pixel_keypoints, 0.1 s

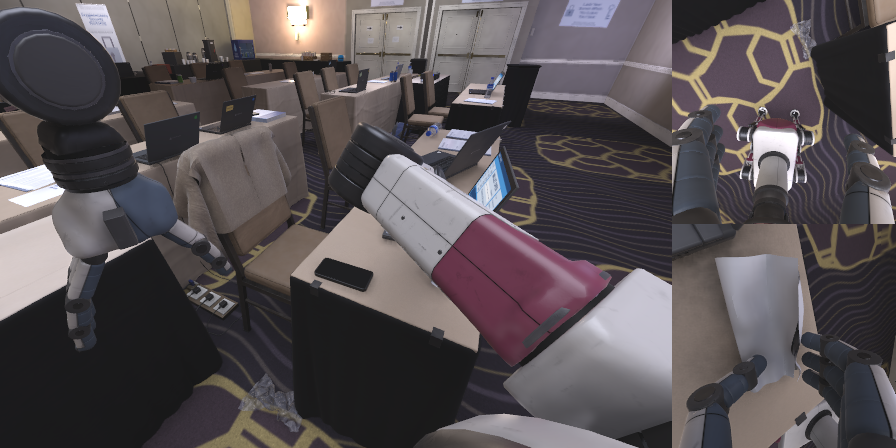R 296 118 690, 35 91 22, 65 -7 -76, 37, tips 0 -28 145, 23 27 146, 0 27 147, -23 27 146. L -213 80 330, 0 83 56, 80 -33 50, 126, tips 0 76 145, 23 -74 147, 0 -74 147, -23 -74 147. Camera 520, 0 -83 -55

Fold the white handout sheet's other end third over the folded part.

R606509496606571502625575512t500503500i500498500m500498500r500499500 L280469500
